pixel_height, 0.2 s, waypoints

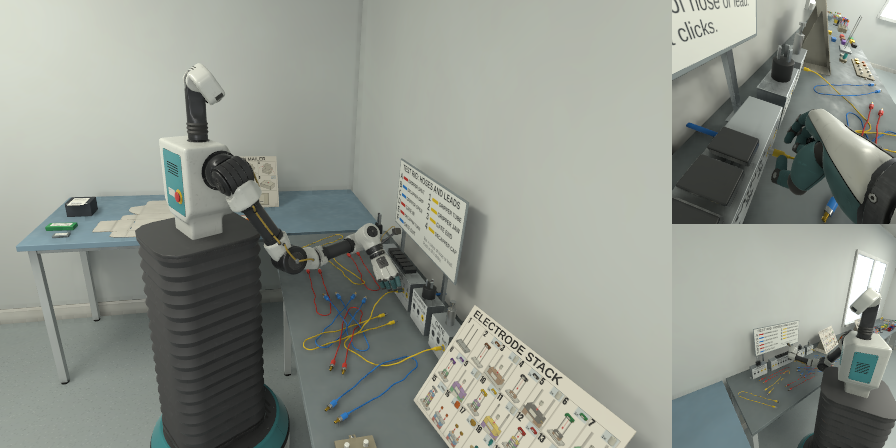R 252 780 1359, 42 91 8, 19 0 -98, 11, tips 17 29 106, 17 65 108, 7 44 73, -10 41 63, -22 40 58. Base. Camera 846, 1 37 93, 100 -4 0

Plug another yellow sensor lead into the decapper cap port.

R393286080500501500501t500499500i500500500m500500501r500500502l500500501 B500500500
